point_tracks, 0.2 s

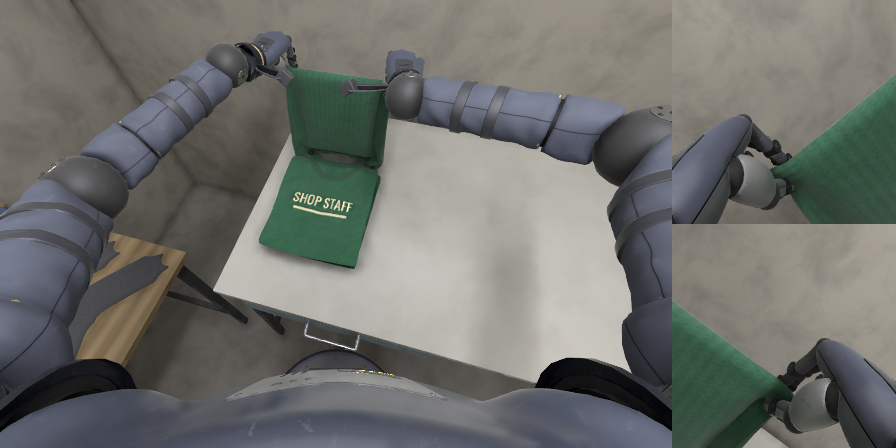R 127 -321 677, 6 -2 100, 11 -99 -2, 4, tips 22 32 125, 22 52 126, 9 51 127, -12 47 122, -28 49 109. L -109 -376 709, 20 2 98, -34 94 5, 3, tips 9 -34 125, 22 -50 126, 10 -54 129, -12 -47 122, -28 -49 110. Base. Head 0 60. Camera 1530, 0 -50 -87
0: (397.3, 56.9, 0.557)
1: (389.0, 90.6, 0.677)
2: (390.1, 80.3, 0.676)
3: (0.022, 0.032, 0.125)
4: (0.022, 0.052, 0.126)
5: (0.009, 0.051, 0.127)
6: (-0.012, 0.047, 0.122)
7: (-0.028, 0.049, 0.109)
10: (269.7, 37.5, 0.591)
11: (288.9, 73.7, 0.709)
12: (292.0, 64.5, 0.708)
13: (0.009, -0.034, 0.125)
14: (0.022, -0.050, 0.126)
15: (0.010, -0.054, 0.129)
16: (-0.012, -0.047, 0.122)
17: (-0.028, -0.049, 0.110)
base: (0.000, 0.000, 0.000)
head: (-0.002, 1.048)

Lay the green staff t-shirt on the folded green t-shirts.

0: (394.4, 70.3, 0.558)
1: (386.7, 100.2, 0.678)
2: (387.7, 91.5, 0.677)
3: (0.019, 0.067, 0.110)
4: (0.019, 0.032, 0.117)
5: (0.005, 0.037, 0.120)
6: (-0.013, 0.047, 0.122)
10: (266.7, 49.7, 0.592)
11: (286.9, 82.6, 0.710)
12: (289.5, 74.7, 0.709)
13: (0.019, -0.068, 0.109)
14: (0.019, -0.030, 0.116)
15: (0.005, -0.038, 0.120)
